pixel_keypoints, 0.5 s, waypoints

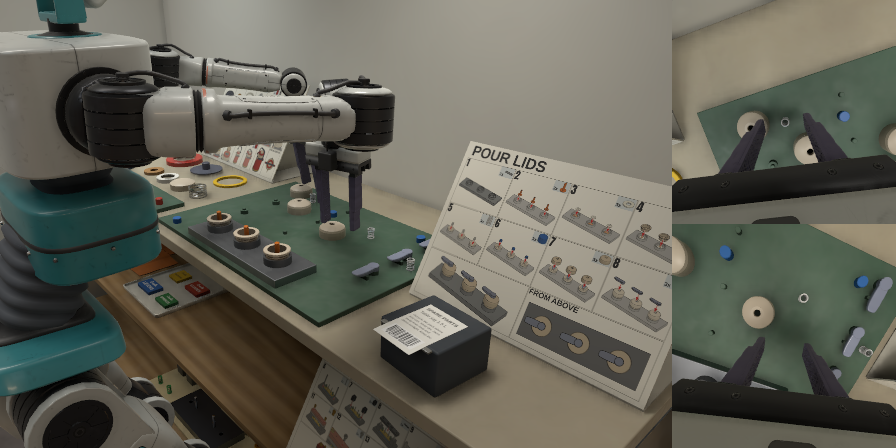R 8 -9 1186, 3 91 42, 81 22 -54, 64. L -59 -107 1453, 16 87 46, 51 33 -79, 64. Base. Camera 528, -1 -92 -39

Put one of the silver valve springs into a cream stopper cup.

R532409545519480546549493545 L468371500484443500468430500 B500500500
